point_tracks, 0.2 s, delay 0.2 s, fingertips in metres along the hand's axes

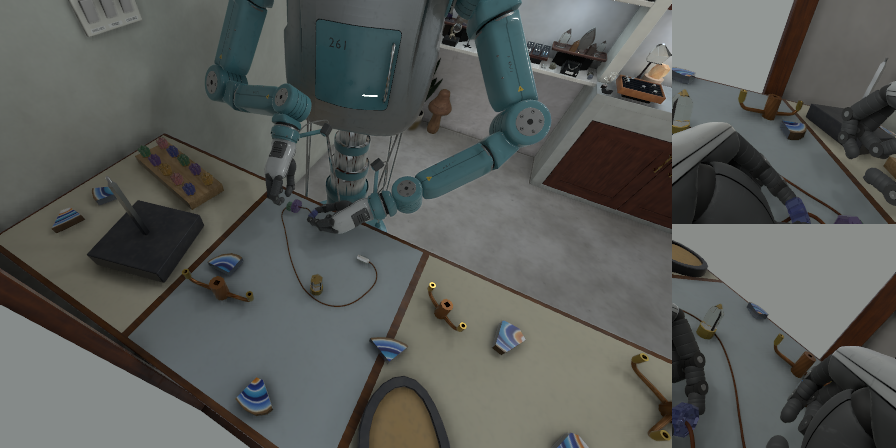R -123 -56 721, 0 81 59, -35 55 -76, 7, tips 17 31 106, 18 62 108, 6 43 74. L -50 -21 736, -80 -7 60, 49 -66 57, 9, tips 16 -29 125, 15 -63 125, 6 -44 64. Base. Camera 1415, 6 -63 -77
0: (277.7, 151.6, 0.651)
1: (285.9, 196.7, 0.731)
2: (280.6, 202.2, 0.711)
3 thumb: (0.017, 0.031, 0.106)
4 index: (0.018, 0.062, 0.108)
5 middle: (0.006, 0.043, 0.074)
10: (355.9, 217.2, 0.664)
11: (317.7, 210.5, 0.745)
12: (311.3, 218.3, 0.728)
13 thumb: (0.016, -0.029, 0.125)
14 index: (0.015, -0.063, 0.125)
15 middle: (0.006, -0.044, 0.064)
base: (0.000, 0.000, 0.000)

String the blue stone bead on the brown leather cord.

0: (249.6, 151.2, 0.654)
1: (274.2, 193.3, 0.733)
2: (267.4, 199.8, 0.717)
10: (340.2, 201.3, 0.654)
11: (310.0, 209.4, 0.749)
12: (305.6, 214.6, 0.738)
13 thumb: (0.017, -0.037, 0.123)
14 index: (0.017, -0.054, 0.123)
